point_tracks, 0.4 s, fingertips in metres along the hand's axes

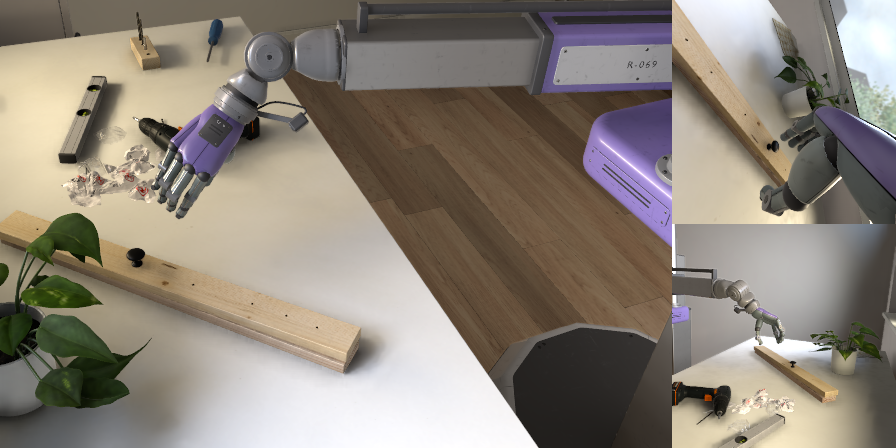R -211 -45 1154, -42 59 69, -40 57 -72, 64, tips 15 8 122, 21 87 123, 4 87 123, -13 87 120, -28 88 105. Camera 842, 5 -77 -63
0: (217.8, 138.6, 1.071)
1: (206.9, 177.5, 1.185)
2: (176.5, 208.4, 1.124)
3 thumb: (0.015, 0.008, 0.122)
4 index: (0.021, 0.087, 0.123)
5 middle: (0.004, 0.087, 0.123)
6 ring: (-0.013, 0.087, 0.120)
7 little: (-0.028, 0.088, 0.105)

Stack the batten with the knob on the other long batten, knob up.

done
